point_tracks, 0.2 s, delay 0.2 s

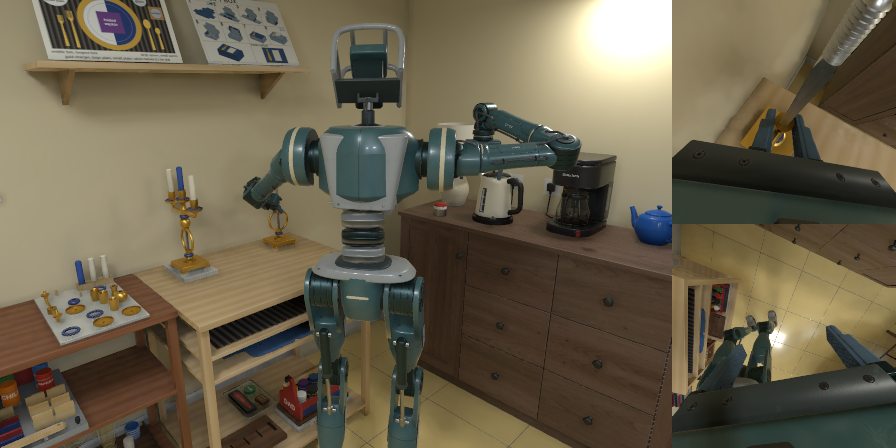R 487 -162 1527, 1 96 29, 97 6 -24, 110. L -270 -63 2104, 36 49 79, 87 13 -47, 23. Base. Camera 696, -2 -96 -28
0: (482.0, 139.0, 1.492)
1: (459.2, 174.3, 1.542)
2: (499.5, 175.6, 1.511)
10: (264.5, 195.5, 2.008)
11: (280.7, 210.0, 2.093)
12: (273.1, 208.9, 2.114)
base: (0.000, 0.000, 0.000)

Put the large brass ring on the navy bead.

0: (482.1, 139.1, 1.492)
1: (459.3, 174.4, 1.542)
2: (499.6, 175.7, 1.511)
10: (264.5, 195.7, 2.008)
11: (282.0, 210.4, 2.090)
12: (272.2, 209.0, 2.117)
